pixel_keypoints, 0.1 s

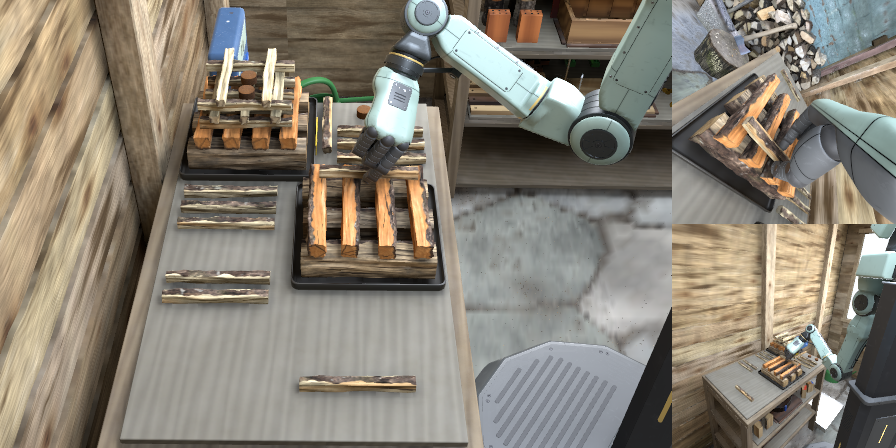R 56 -97 1408, -43 64 63, -4 69 -72, 11, tips 19 34 148, 22 76 150, 8 54 76, -13 52 68. Base. Camera 1015, 1 -73 -69

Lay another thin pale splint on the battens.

R561318486527387489527407486t500500500i499502500m500499508r500498506
